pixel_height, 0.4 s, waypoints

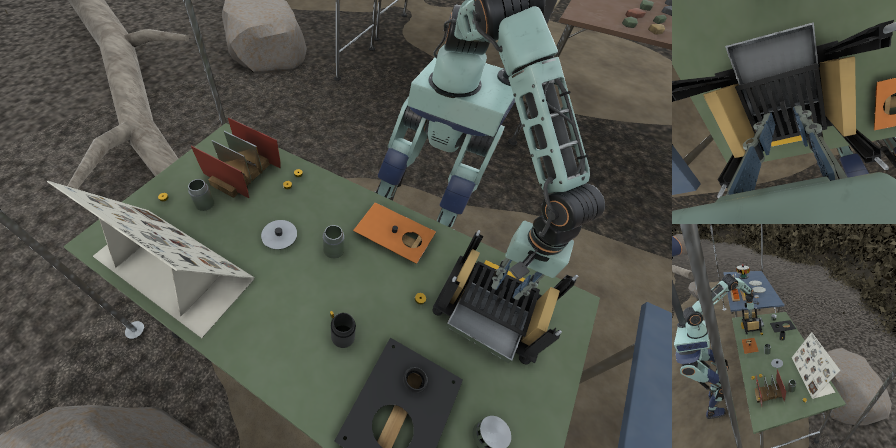R 390 748 390, 1 100 1, -85 0 52, 36. Base. Camera 866, 0 80 60, 100 0 0

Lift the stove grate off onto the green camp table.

R503291088500500500500 B500500500
